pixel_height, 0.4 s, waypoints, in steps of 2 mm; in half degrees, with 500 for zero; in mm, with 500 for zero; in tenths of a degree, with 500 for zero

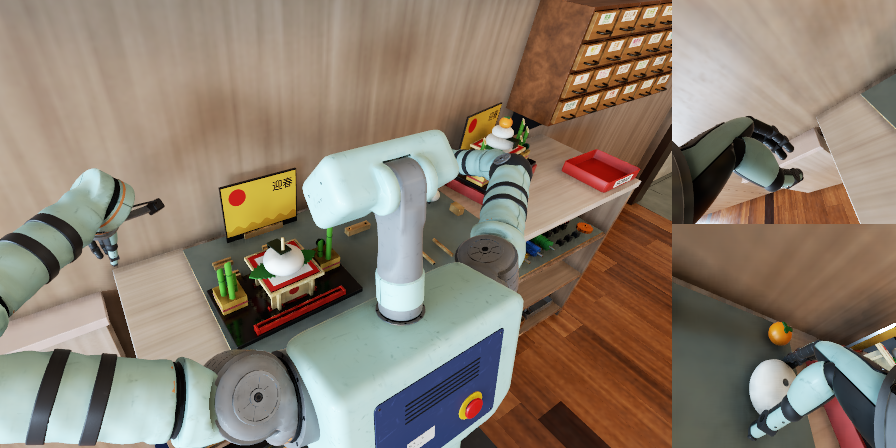R 353 755 1146, 0 100 0, 17 0 99, 81, tips 13 -9 104, 18 88 105, 4 88 106. L -390 529 549, 0 100 0, 79 0 -61, 22, tips 13 -22 105, 20 -57 105, 5 -57 105. Base. Camera 1584, 3 62 78, 100 -5 0

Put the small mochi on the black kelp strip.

R428192414500500500485t500512501i500491501m500492500 L107255527500500500499t500500500i500500500m500500500 B500500500
